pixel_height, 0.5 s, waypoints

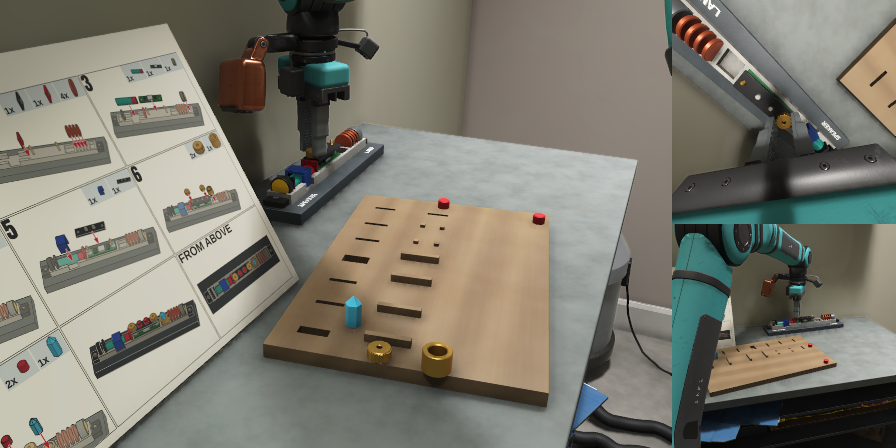R -31 289 944, 0 100 0, 59 0 -81, 20. Camera 358, 0 40 92, 100 -1 0

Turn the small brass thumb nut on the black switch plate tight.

R312144069500500500515
